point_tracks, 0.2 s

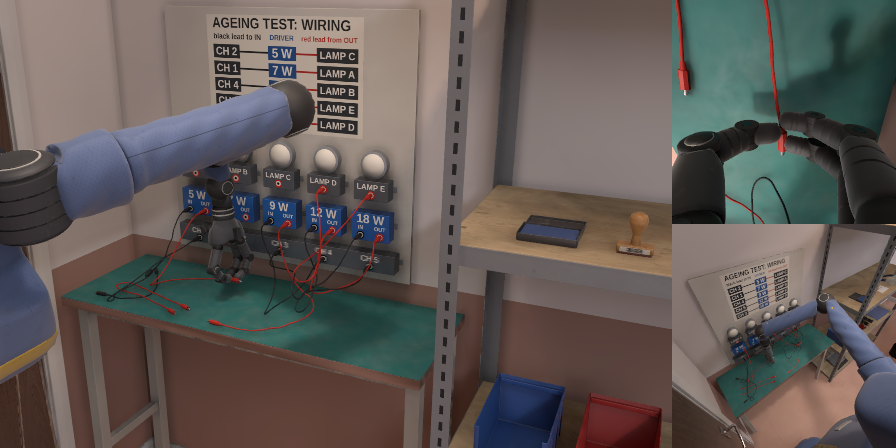R -287 153 1964, 7 96 27, 56 -27 78, 0, tips 0 -15 158, 15 4 160, -15 12 160. Base. Camera 817, 0 -95 -32
0: (225.4, 237.2, 1.931)
1: (228.0, 280.1, 1.956)
2: (233.0, 277.7, 1.972)
3: (0.000, -0.015, 0.158)
4: (0.015, 0.004, 0.160)
5: (-0.015, 0.012, 0.160)
base: (0.000, 0.000, 0.000)

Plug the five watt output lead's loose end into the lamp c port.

0: (223.0, 228.0, 1.912)
1: (225.8, 271.4, 1.938)
2: (230.4, 269.0, 1.954)
3: (0.000, -0.007, 0.154)
4: (0.015, -0.002, 0.156)
5: (-0.015, 0.004, 0.156)
